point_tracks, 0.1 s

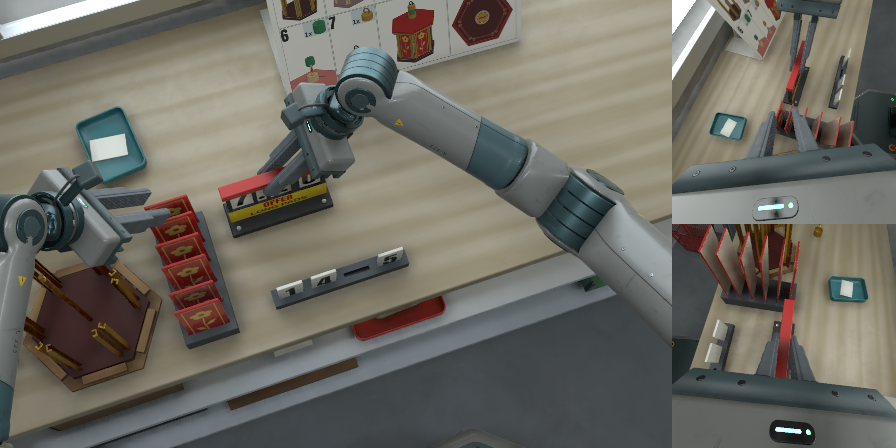R -98 -65 1292, -53 45 71, -33 -89 32, 18. L -255 -23 1177, 42 -10 90, 69 68 -25, 30. Camera 2132, 0 -33 -94
0: (310.5, 137.5, 1.206)
1: (273.5, 190.7, 1.286)
2: (265.7, 168.3, 1.298)
10: (89.4, 214.3, 1.069)
11: (160.5, 218.5, 1.171)
12: (137.3, 194.1, 1.184)

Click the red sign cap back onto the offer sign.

0: (310.3, 138.0, 1.209)
1: (271.6, 185.8, 1.291)
2: (267.5, 174.1, 1.298)
10: (89.3, 214.3, 1.069)
11: (160.5, 218.6, 1.171)
12: (137.2, 194.2, 1.184)
